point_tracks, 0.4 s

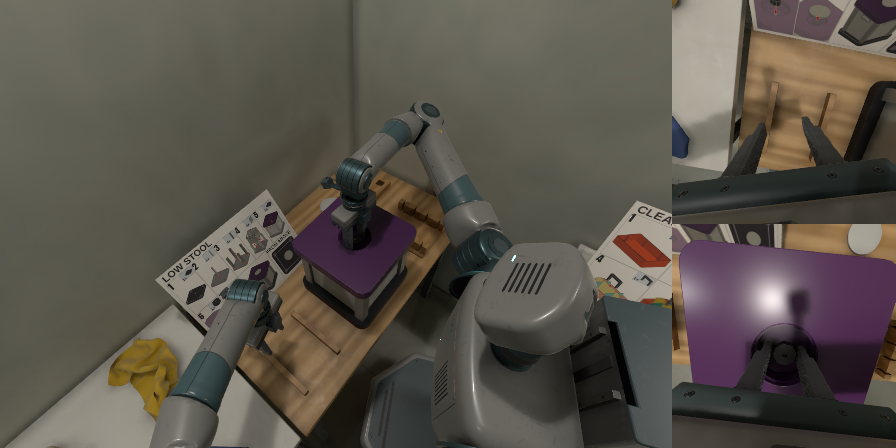R 56 47 951, 5 62 79, 68 -60 42, 42. L -172 314 881, 5 62 78, 34 -75 57, 60. Base. Camera 1018, -5 -62 -79
0: (353.5, 213.1, 0.856)
1: (346.8, 245.6, 0.937)
2: (360.5, 232.5, 0.964)
10: (262.0, 320.9, 0.787)
11: (278.7, 323.9, 0.904)
12: (265.4, 351.8, 0.858)
base: (0.000, 0.000, 0.000)

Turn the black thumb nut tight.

0: (353.5, 213.0, 0.857)
1: (350.7, 247.3, 0.934)
2: (356.8, 230.8, 0.969)
